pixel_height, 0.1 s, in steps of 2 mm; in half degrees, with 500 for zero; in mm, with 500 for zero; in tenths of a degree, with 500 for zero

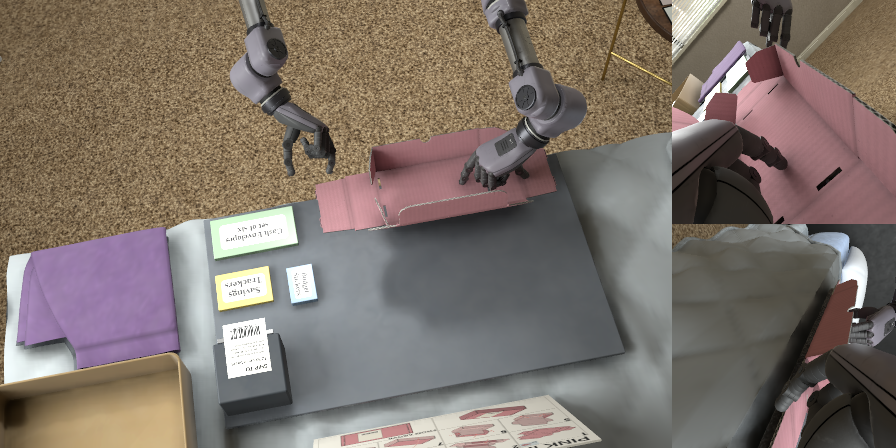R -182 1484 949, 0 59 -81, 100 7 5, 41, tips 15 8 124, 24 85 125, 5 43 74, -11 40 66, -27 38 60. L 179 1489 906, -2 99 -14, 99 4 15, 76, tips 15 17 120, 26 -105 124, 5 -44 74, -11 -40 67, -27 -38 60. Base. Camera 2216, -8 87 48, 100 9 0

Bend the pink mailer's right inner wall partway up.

R311176359490503501501t500499500i500500500m500500501r500500501l500500501 L492179358501500495485t501500500i498515503m500499500r500499501l500500500 B500500500
